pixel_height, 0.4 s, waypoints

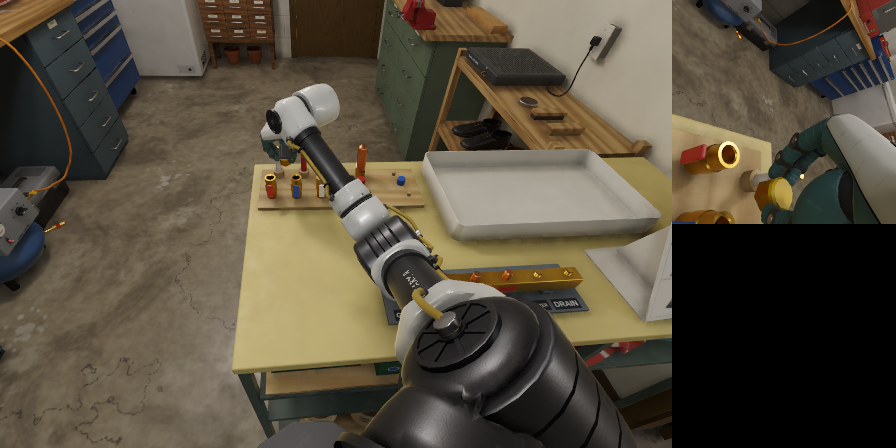R -106 486 685, 9 94 33, -91 -5 40, 22, tips 15 26 124, 24 62 125, 6 65 126, -10 43 56, -22 42 51. Base. Head -50 44. Camera 605, 4 73 69, 100 -5 0

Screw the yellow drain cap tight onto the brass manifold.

R283155120500500500485t500514496i499495499m500492497r500499500l501499501 B486507441 E500500
